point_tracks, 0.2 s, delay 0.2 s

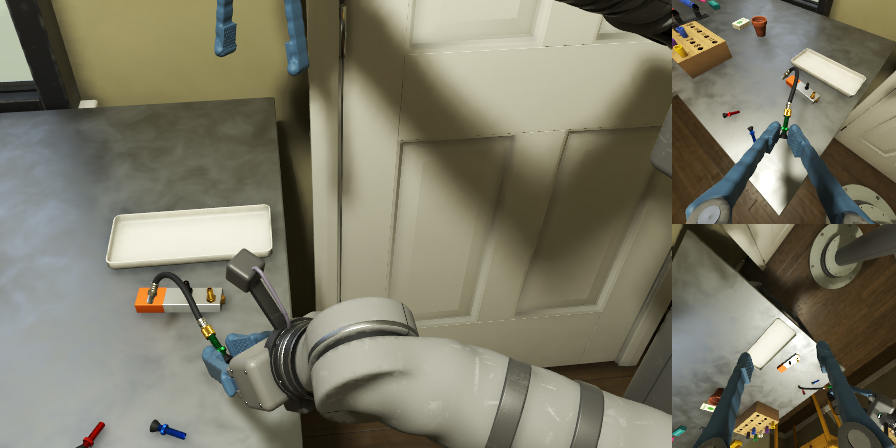R -95 -216 826, -2 83 56, 85 31 -42, 99. L -113 137 684, -54 15 83, 74 -37 56, 12. Camera 671, 0 -73 -68
0: (255.5, -49.3, 0.758)
1: (223.0, 42.4, 0.851)
2: (298.8, 61.6, 0.800)
10: (281.4, 357.1, 0.585)
11: (239.2, 347.5, 0.693)
12: (213.7, 362.2, 0.675)

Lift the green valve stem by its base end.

0: (246.3, -33.1, 0.743)
1: (201.7, 73.8, 0.781)
2: (292.7, 71.4, 0.811)
10: (275.9, 360.9, 0.621)
11: (217.3, 304.3, 0.708)
12: (201.2, 306.7, 0.694)
